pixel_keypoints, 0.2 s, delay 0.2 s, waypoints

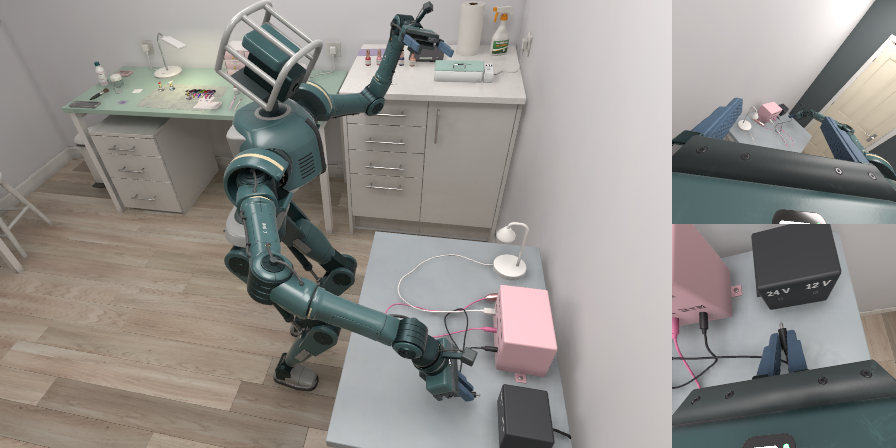R 278 356 939, 65 65 40, -17 64 -75, 11. L 285 -510 1293, 32 65 -69, -91 2 -41, 110. Base. Camera 962, -7 -76 -65

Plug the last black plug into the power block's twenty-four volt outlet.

R604709507634748500634761508 L577217500 B500500500
